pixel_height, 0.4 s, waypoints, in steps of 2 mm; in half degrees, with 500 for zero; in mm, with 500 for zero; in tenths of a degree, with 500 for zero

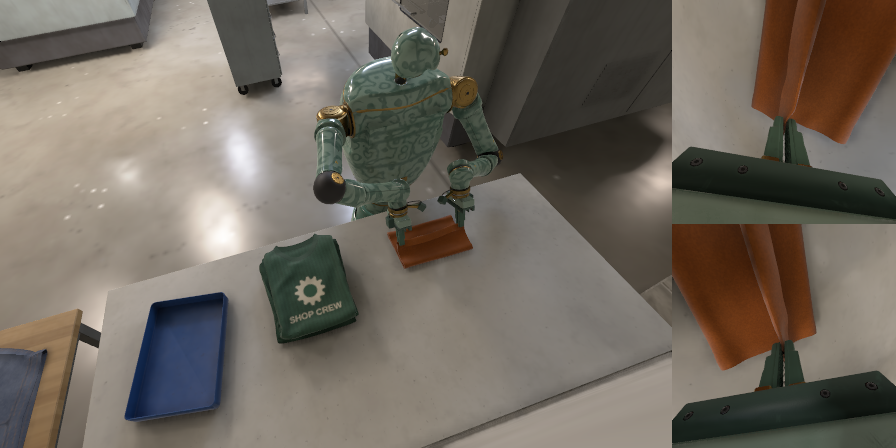R 173 987 664, 12 93 -35, 26 -37 -89, 4. L 406 986 736, 13 92 -37, -26 39 88, 5. Base. Camera 1853, -6 79 61, 100 7 0

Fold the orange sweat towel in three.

R398239421494500497501 L455221422492501497501 B500500500
